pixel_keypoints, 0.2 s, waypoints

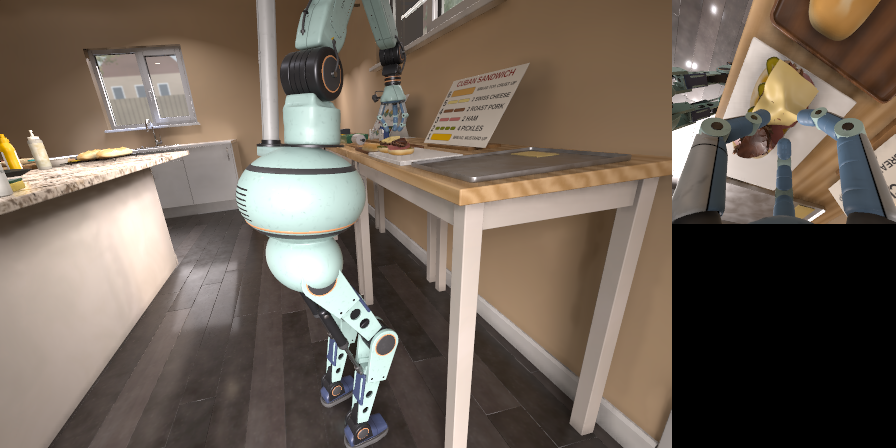R 222 -370 1155, 9 94 33, 98 -14 15, 37, tips 0 -26 146, 23 13 146, -23 14 146. Base. Camera 1028, -9 -94 -32

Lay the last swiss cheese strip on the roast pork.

R564295471559349472570346471t500501500i499500500m500499500 B500500500
